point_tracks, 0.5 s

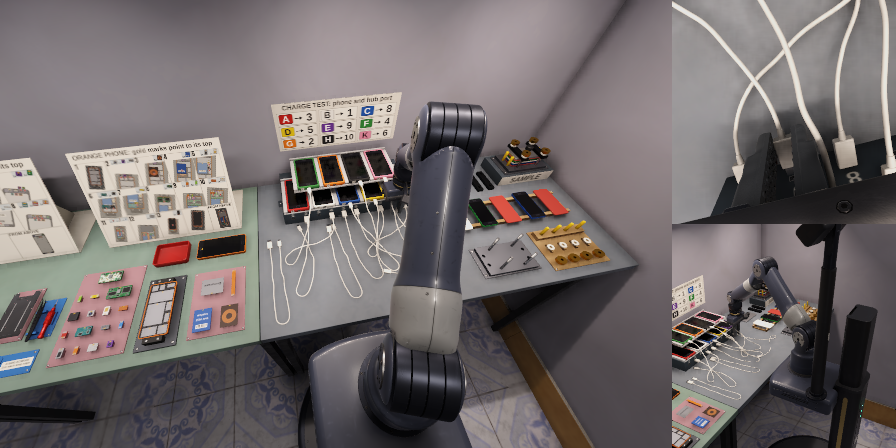R 208 -50 917, 0 62 78, -98 15 -12, 15. Base. Head -11 52. Camera 735, 0 -61 -79
0: (401.9, 183.0, 0.823)
1: (399.8, 208.0, 0.919)
2: (390.2, 209.4, 0.914)
base: (0.000, 0.000, 0.000)
head: (-0.190, 0.909)

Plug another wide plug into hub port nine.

0: (400.6, 184.3, 0.829)
1: (396.7, 209.1, 0.924)
2: (391.1, 210.0, 0.922)
head: (-0.191, 0.908)
